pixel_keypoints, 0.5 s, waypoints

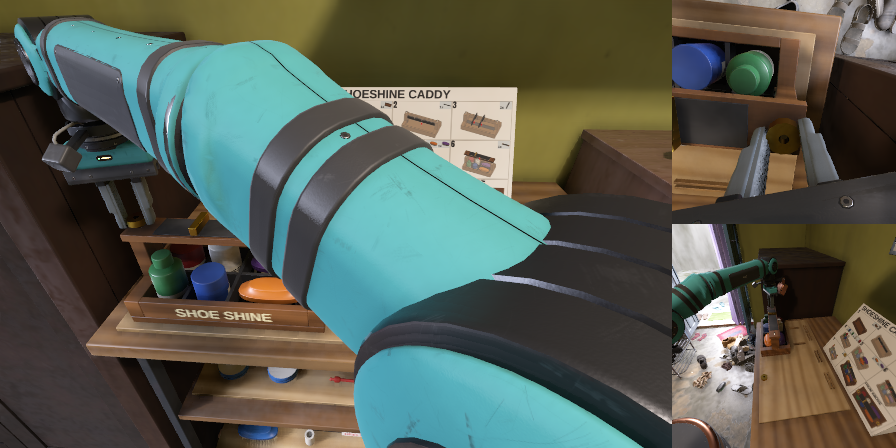R -308 -11 530, 2 83 55, -97 15 -20, 27. Camera 1245, -1 -83 -55

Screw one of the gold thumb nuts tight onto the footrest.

R271376499304492481297485518
